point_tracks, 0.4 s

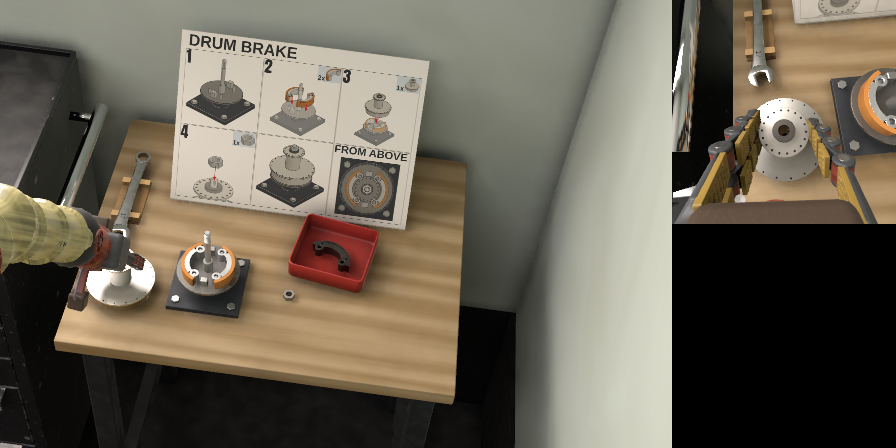R -350 57 1746, 3 14 99, 98 17 -5, 51. Base. Camera 1447, 7 -66 -75
0: (98.2, 249.9, 1.628)
1: (94.9, 254.9, 1.748)
2: (138.1, 262.7, 1.744)
base: (0.000, 0.000, 0.000)

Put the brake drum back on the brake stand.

0: (100.9, 227.2, 1.591)
1: (101.6, 233.9, 1.712)
2: (139.4, 241.9, 1.707)
